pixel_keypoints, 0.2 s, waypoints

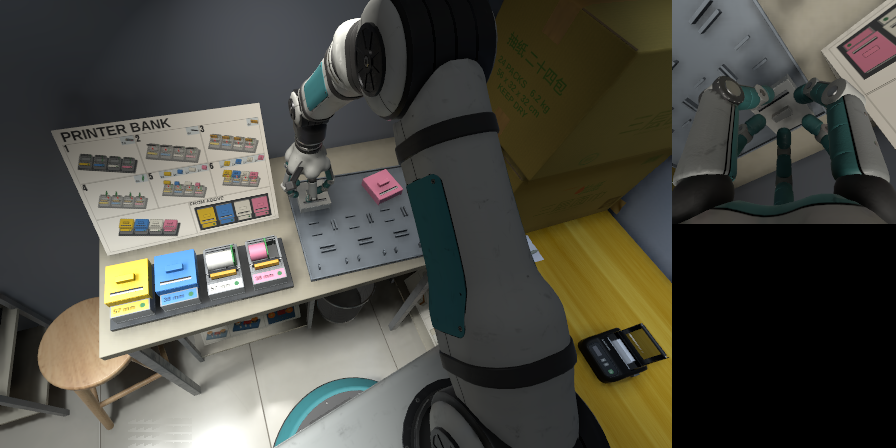R -76 -91 902, -10 55 83, -28 -82 50, 44, tips 0 -30 146, 29 -9 146, 17 24 146, -17 24 146, -29 -9 146. Base. Camera 815, 10 -55 -83

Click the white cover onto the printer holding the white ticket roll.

R477387537478452532472421535i500500500m500500500r500500500l500500500 B500500500
